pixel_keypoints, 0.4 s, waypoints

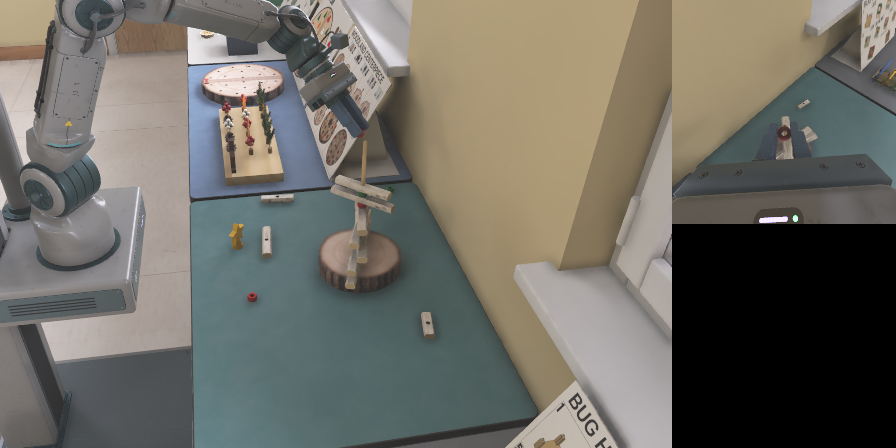R 43 -183 1214, 59 79 12, -51 49 -70, 18. Camera 910, 2 -81 -59

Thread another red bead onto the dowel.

R490281495531353493524363497
